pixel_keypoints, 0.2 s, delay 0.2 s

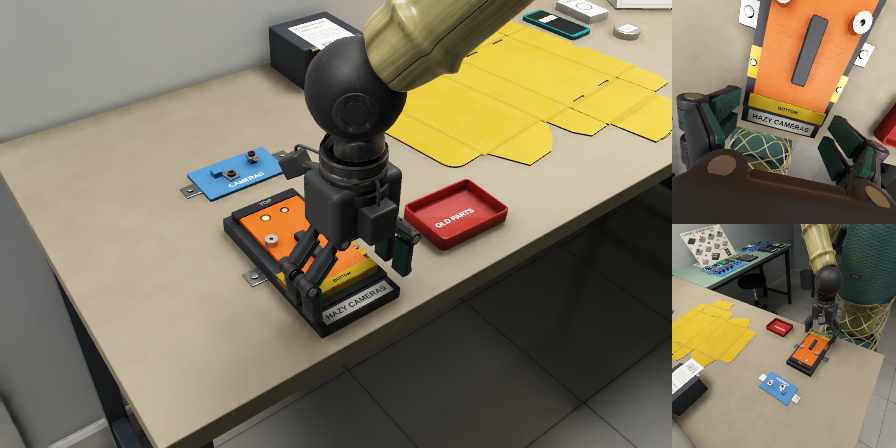R 15 63 709, -1 77 64, 81 -37 45, 105. Base. Camera 536, 1 -77 -64

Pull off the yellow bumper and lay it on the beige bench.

R516452499475614508549557491 B500500500
